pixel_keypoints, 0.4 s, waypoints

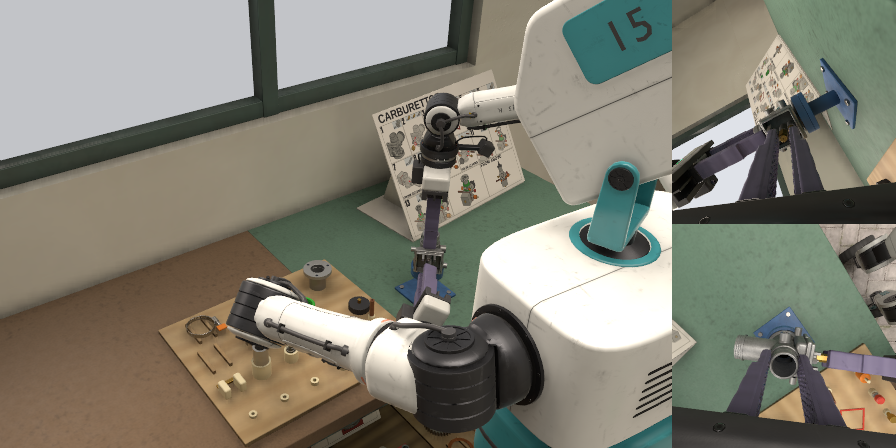R 185 24 1365, -1 83 55, -16 54 -82, 34. L 173 98 1328, 16 -54 82, -34 75 56, 15. Base. Camera 914, 1 -83 -55

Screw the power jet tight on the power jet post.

R598436499593511489593520510 L586637500589586500590565500 B500500500
